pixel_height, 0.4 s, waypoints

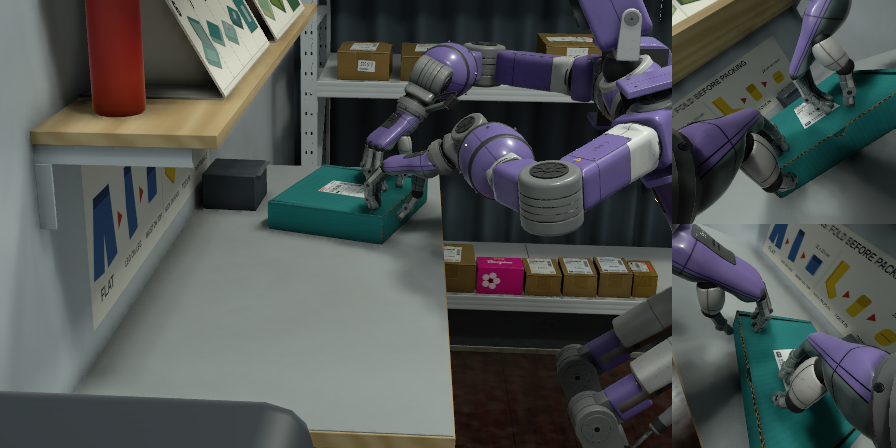R 111 587 1943, 5 100 -1, -90 4 -44, 20, tips 15 29 124, 21 64 126, 4 64 125, -13 65 121. L 103 596 1819, -31 94 12, 87 33 -36, 33, tips 15 -23 124, 21 -71 125, 4 -71 126, -13 -72 122. Base. Camera 655, 0 33 94, 100 -1 0

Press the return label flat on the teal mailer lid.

R390182068500500498501t500500500i500500500m500503502r500500500 L388206057500500497503t500500500i500500500m499496502 B500500500
